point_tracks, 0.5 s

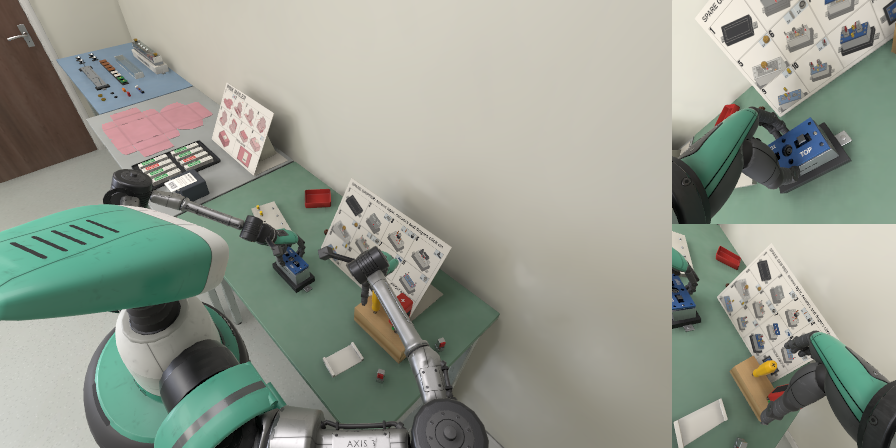R 90 147 939, 1 71 70, 37 -66 66, 96, tips 15 -12 123, 21 106 124, 4 106 125, -13 107 122, -28 104 102. L -150 114 1245, 3 72 69, -76 46 -46, 51, tips 15 -14 124, 24 -80 125, 7 -80 125, -10 -43 56, -22 -42 51. Base. Camera 1036, -1 -72 -70
0: (373.7, 249.8, 0.855)
1: (363.5, 299.4, 0.901)
2: (377.3, 264.5, 0.977)
3: (0.015, -0.012, 0.123)
4: (0.021, 0.106, 0.124)
5: (0.004, 0.106, 0.125)
6: (-0.013, 0.107, 0.122)
7: (-0.028, 0.104, 0.102)
10: (286.1, 231.7, 1.162)
11: (281.5, 262.4, 1.229)
12: (298.7, 251.8, 1.261)
13: (0.015, -0.014, 0.124)
14: (0.024, -0.080, 0.125)
15: (0.007, -0.080, 0.125)
16: (-0.010, -0.043, 0.056)
17: (-0.022, -0.042, 0.051)
base: (0.000, 0.000, 0.000)

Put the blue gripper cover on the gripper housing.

0: (373.6, 249.9, 0.855)
1: (363.4, 299.4, 0.901)
2: (377.3, 264.6, 0.977)
10: (286.4, 233.8, 1.167)
11: (283.7, 263.0, 1.237)
12: (297.2, 254.7, 1.262)
13: (0.016, -0.035, 0.121)
14: (0.022, -0.069, 0.124)
15: (0.006, -0.069, 0.123)
16: (-0.010, -0.043, 0.055)
